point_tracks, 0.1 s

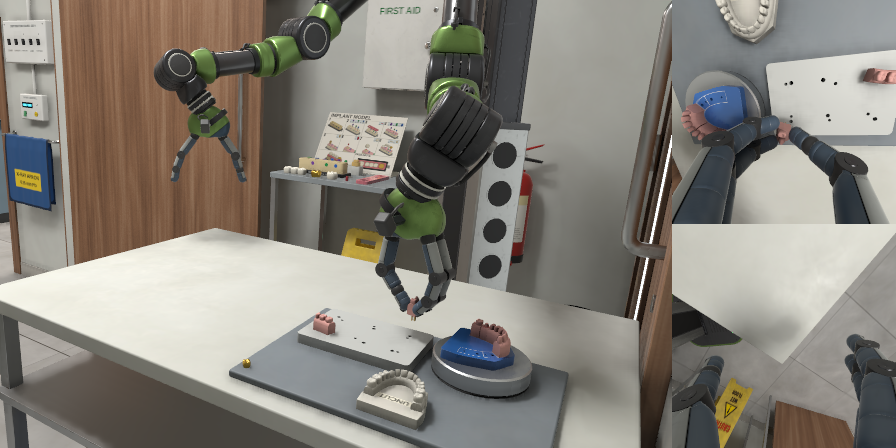R -288 -111 1188, -6 97 23, -97 0 -22, 126, tips 0 -75 146, 12 74 147, -12 74 147. L 104 102 700, 5 99 14, -78 -5 63, 9, tips 0 13 146, 12 -13 146, -12 -13 146. Base. Camera 334, 6 -97 -23
0: (207.9, 120.2, 1.160)
1: (240.7, 174.9, 1.204)
2: (174.3, 173.4, 1.172)
3: (0.000, -0.075, 0.146)
4: (0.012, 0.074, 0.147)
5: (-0.012, 0.074, 0.147)
10: (410.2, 210.3, 0.683)
11: (403.3, 298.1, 0.709)
12: (422.6, 301.2, 0.690)
13: (0.000, 0.013, 0.146)
14: (0.012, -0.013, 0.146)
15: (-0.012, -0.013, 0.146)
base: (0.000, 0.000, 0.000)

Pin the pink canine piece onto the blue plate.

0: (208.0, 120.2, 1.160)
1: (240.7, 174.9, 1.205)
2: (174.3, 173.3, 1.172)
10: (445.7, 191.9, 0.659)
11: (439.7, 285.9, 0.672)
12: (450.9, 288.0, 0.655)
13: (0.000, 0.010, 0.144)
14: (0.012, -0.011, 0.145)
15: (-0.012, -0.010, 0.145)
